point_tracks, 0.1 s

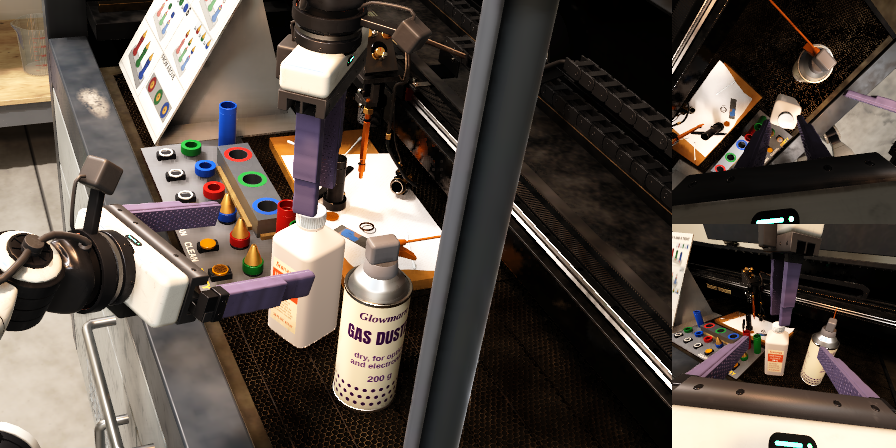R -82 23 942, 64 -8 76, 70 48 -53, 128. L -22 -37 1001, -8 82 57, -32 52 -80, 48. Base. Camera 726, 8 -82 -57
0: (154.5, 260.1, 0.850)
1: (203.3, 211.2, 0.981)
2: (302.3, 285.5, 0.902)
10: (322.8, 83.5, 0.933)
11: (302.9, 204.3, 0.974)
12: (324.8, 172.2, 1.028)
base: (0.000, 0.000, 0.000)

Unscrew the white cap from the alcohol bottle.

0: (152.9, 268.1, 0.855)
1: (200.6, 225.4, 0.989)
2: (298.7, 297.5, 0.908)
10: (322.8, 83.4, 0.933)
11: (302.9, 204.3, 0.974)
12: (324.8, 172.2, 1.028)
